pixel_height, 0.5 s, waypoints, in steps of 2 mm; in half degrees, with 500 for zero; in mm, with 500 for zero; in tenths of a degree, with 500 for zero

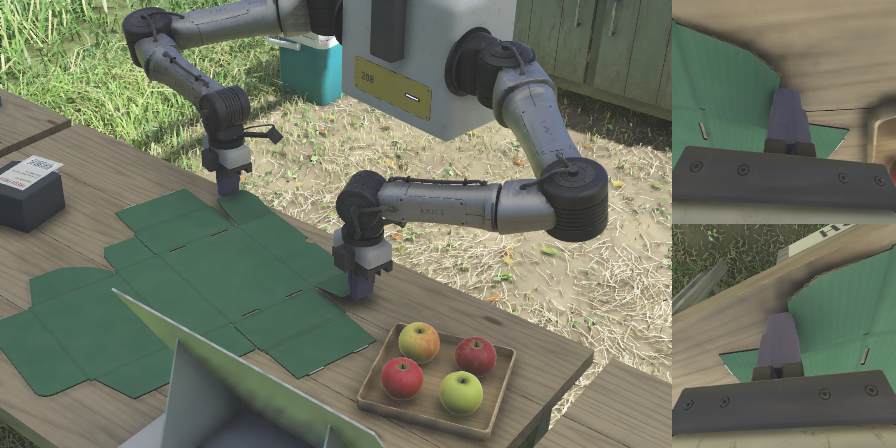R -196 1014 1728, -1 100 2, 61 2 -79, 0. L 56 1013 1399, 1 100 -1, 61 -2 -79, 0. Base. Camera 1846, 1 54 84, 100 -1 0

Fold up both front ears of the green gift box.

R227186417490500492500 L361287417510500508501 B500500500
